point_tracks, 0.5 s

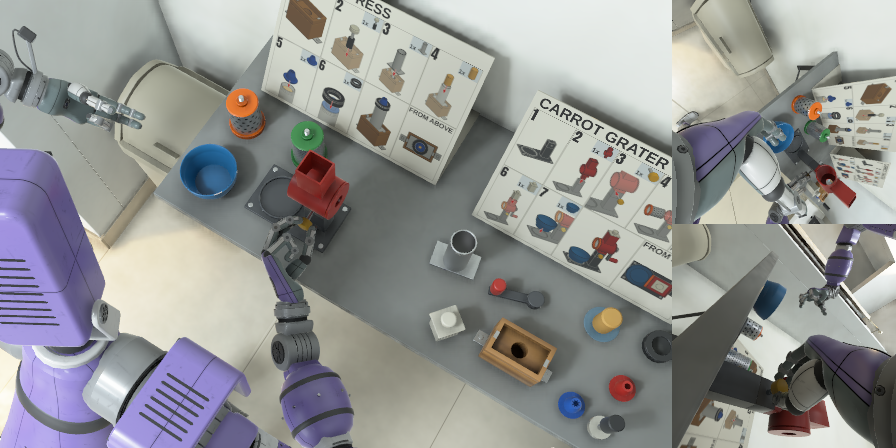R -60 6 1350, 53 -84 12, -84 -54 -8, 14, tips 16 32 124, 25 62 125, 7 61 125, -10 43 56. L -375 -193 1299, 91 36 -17, -17 -4 -98, 90, tips 15 6 124, 24 -100 125, 6 -99 125, -10 -40 66. Base. Camera 1369, -1 -34 -94
0: (267.0, 282.2, 1.335)
1: (310.1, 231.5, 1.351)
2: (294.3, 221.4, 1.349)
3: (0.016, 0.032, 0.124)
4: (0.025, 0.062, 0.125)
5: (0.007, 0.061, 0.125)
6: (-0.010, 0.043, 0.056)
10: (64.2, 91.0, 1.320)
11: (107.2, 107.7, 1.245)
12: (135.8, 119.3, 1.353)
13: (0.015, 0.006, 0.124)
14: (0.024, -0.100, 0.125)
15: (0.006, -0.099, 0.125)
16: (-0.010, -0.040, 0.066)
base: (0.000, 0.000, 0.000)

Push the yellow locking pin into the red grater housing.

0: (268.7, 279.0, 1.337)
1: (308.6, 226.4, 1.353)
2: (299.2, 220.4, 1.351)
3: (0.021, 0.066, 0.109)
4: (0.020, 0.041, 0.116)
5: (0.005, 0.045, 0.117)
10: (64.2, 91.0, 1.320)
11: (107.3, 107.7, 1.245)
12: (135.8, 119.3, 1.353)
14: (0.024, -0.099, 0.126)
